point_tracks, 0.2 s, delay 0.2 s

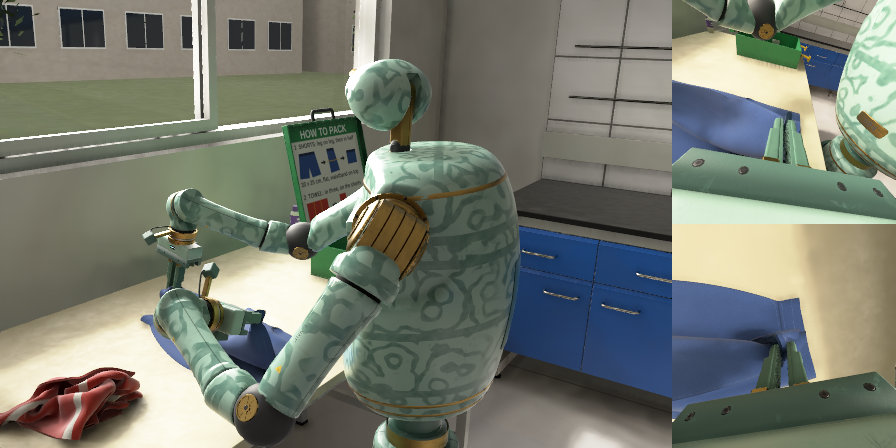R -400 152 1614, -22 93 29, -79 -34 52, 10. L -170 190 1334, 53 14 83, 81 18 -55, 5. Base. Camera 684, 3 -96 -27
0: (180.1, 239.8, 1.579)
1: (176.9, 287.2, 1.606)
2: (168.9, 282.4, 1.621)
10: (211.2, 314.6, 1.234)
11: (256.4, 317.6, 1.327)
12: (247.4, 314.5, 1.341)
base: (0.000, 0.000, 0.000)

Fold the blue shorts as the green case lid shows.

0: (188.1, 237.3, 1.599)
1: (184.2, 283.8, 1.627)
2: (177.5, 279.9, 1.640)
10: (221.3, 310.4, 1.253)
11: (265.4, 313.7, 1.346)
12: (255.9, 310.5, 1.360)
base: (0.010, 0.022, -0.001)
